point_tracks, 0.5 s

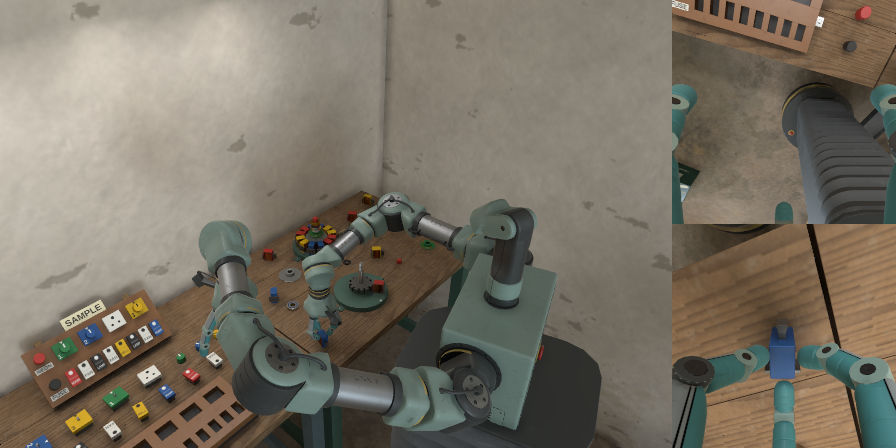R -43 320 1535, 2 83 55, -100 0 5, 28, tips 0 -22 147, 18 11 146, -19 11 146. L -197 230 1075, 3 83 55, -4 -55 83, 142, tips 0 82 147, 71 -41 147, -71 -41 147. Base. Camera 1159, -2 -84 -55
0: (318.9, 300.0, 1.469)
1: (328.5, 330.2, 1.534)
2: (312.5, 330.0, 1.537)
3: (0.000, -0.022, 0.147)
4: (0.018, 0.011, 0.146)
5: (-0.019, 0.011, 0.146)
10: (233.0, 289.3, 1.009)
11: (244.8, 306.4, 1.143)
12: (236.0, 363.2, 1.008)
13: (0.000, 0.082, 0.147)
14: (0.071, -0.041, 0.147)
15: (-0.071, -0.041, 0.147)
base: (0.000, 0.000, 0.000)

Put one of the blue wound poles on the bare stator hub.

0: (319.0, 300.9, 1.471)
1: (325.0, 331.0, 1.537)
2: (316.2, 331.0, 1.538)
3: (0.000, -0.015, 0.145)
4: (0.011, 0.007, 0.145)
5: (-0.012, 0.007, 0.144)
10: (233.0, 289.3, 1.009)
11: (244.8, 306.5, 1.143)
12: (236.0, 363.2, 1.008)
